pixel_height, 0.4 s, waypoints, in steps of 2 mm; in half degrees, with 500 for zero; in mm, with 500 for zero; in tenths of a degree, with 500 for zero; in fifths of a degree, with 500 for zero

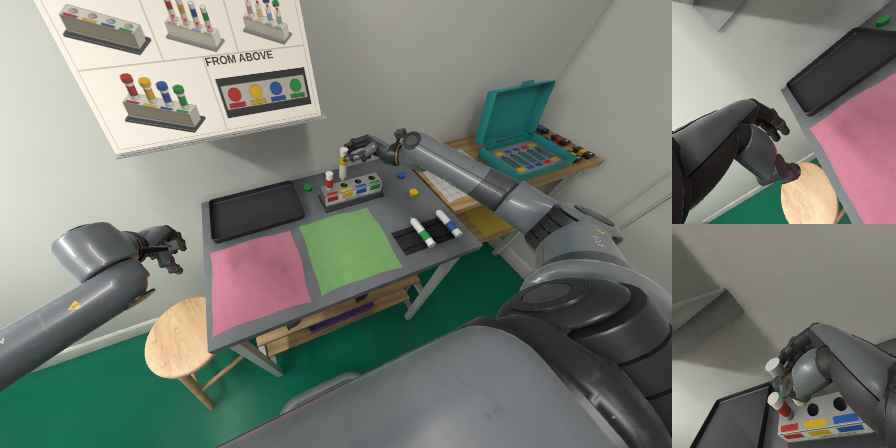R 34 429 621, -93 37 -10, -10 1 99, 15, tips 17 32 123, 25 65 124, 6 62 124, -13 42 57. L -384 491 290, 0 100 0, 38 0 -92, 48, tips 17 -15 124, 26 -79 125, 6 -79 124, -13 -40 67. Base. Head -22 51. Camera 1411, 0 78 63, 100 0 0

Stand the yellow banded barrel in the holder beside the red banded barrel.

R346160480503500497485t504528488i499485495m500486493r500500500 L176257460500500500501t500501500i500500500m500500500r500500500
